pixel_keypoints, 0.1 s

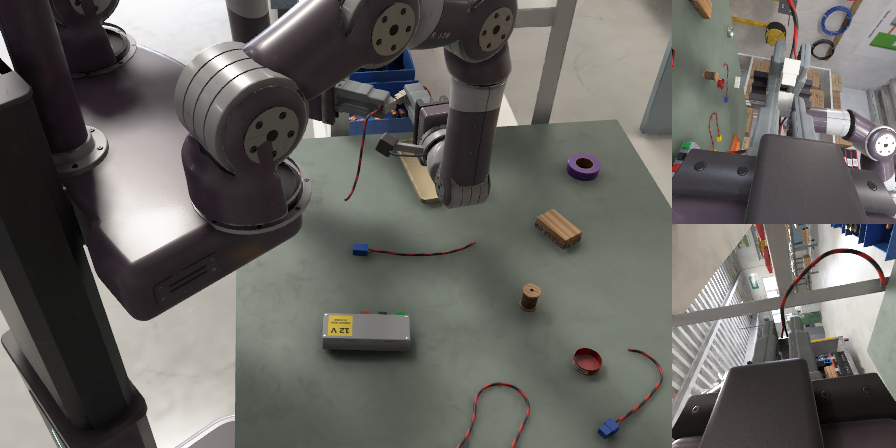R 127 -207 1210, -23 -67 70, 1 72 69, 15. L 71 -193 1198, 91 27 -30, -2 -72 -70, 15. Base. Camera 908, -1 -72 -69

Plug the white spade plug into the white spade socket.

R601374500577299502576320498 L477295501544308503543329499
